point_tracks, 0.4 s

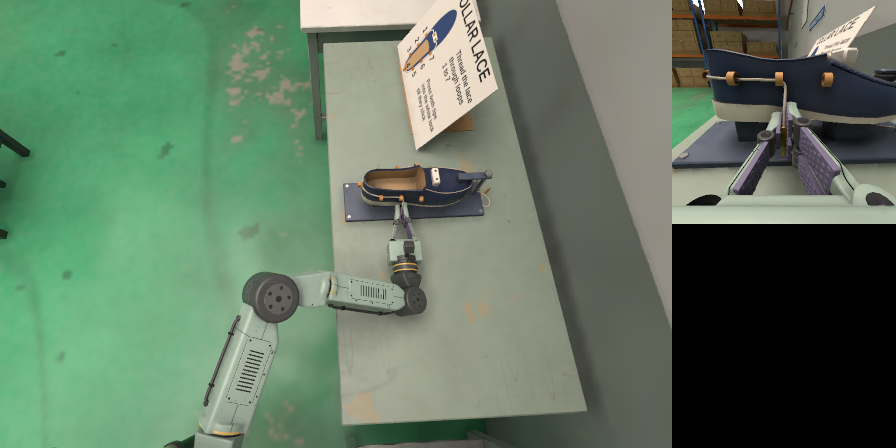R 176 -36 1039, -1 -93 36, 100 -1 0, 4. Base. Camera 1024, 0 -36 -93
0: (403.1, 252.3, 0.995)
1: (395.4, 210.0, 1.039)
2: (404.1, 209.9, 1.039)
base: (0.000, 0.000, 0.000)

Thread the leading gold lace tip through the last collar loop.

0: (398.9, 252.2, 0.994)
1: (391.8, 209.8, 1.038)
2: (399.3, 209.7, 1.038)
